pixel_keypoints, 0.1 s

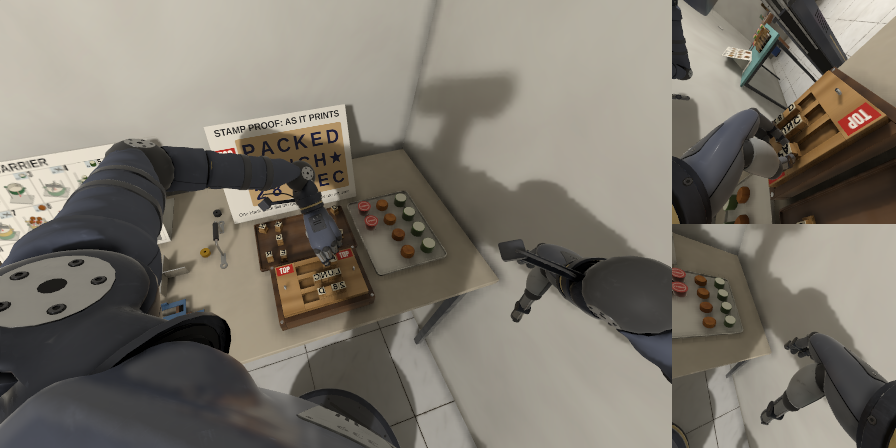R 328 109 482, 0 61 79, 49 -69 53, 96, tips 15 -12 123, 21 106 124, 4 106 125, -13 107 122, -28 104 102. L -28 89 721, 20 65 73, -31 -67 67, 5, tips 15 -33 124, 16 -62 125, 7 -45 63, -10 -43 56, -22 -42 51. Base. Head 29 52. Camera 709, 0 -61 -79

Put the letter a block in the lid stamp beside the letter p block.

R729536500 L478508500488545500490553508t501489497i501511497m500500500r500500500l500500500 B500500500
